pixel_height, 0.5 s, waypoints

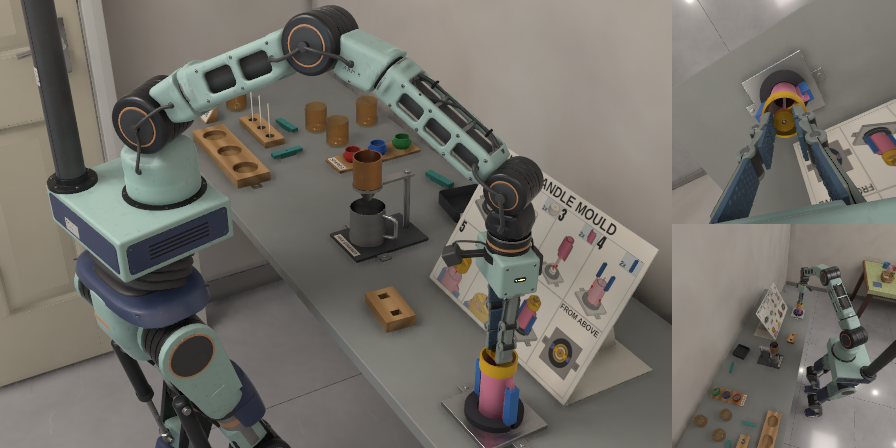R 233 924 1128, 0 100 -1, -25 1 97, 24. Base. Camera 1078, -1 53 85, 100 2 0

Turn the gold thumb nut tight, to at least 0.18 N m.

R498342154500500500520 B500500500
